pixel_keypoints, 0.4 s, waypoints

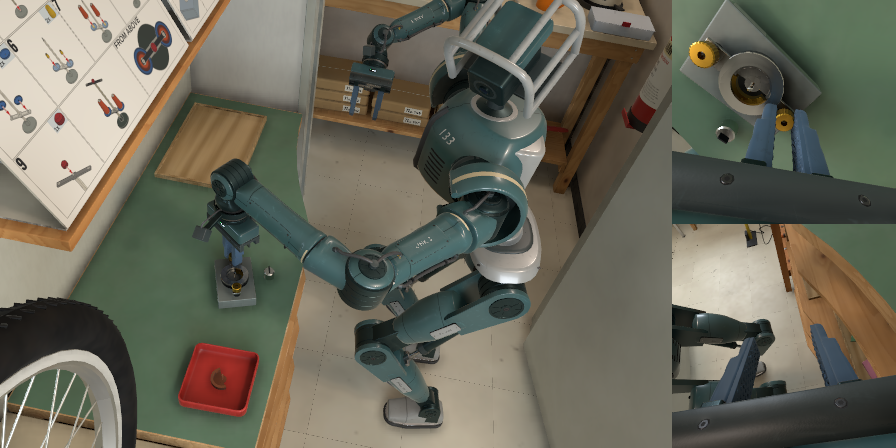R 71 -288 1567, -22 96 -16, -98 -22 4, 50. L -210 64 1243, -11 69 71, -67 -58 46, 16. Base. Camera 1009, 11 -69 -72

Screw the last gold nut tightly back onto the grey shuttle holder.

R536269500540337500513328500 L397484501398539500395550502 B500500500
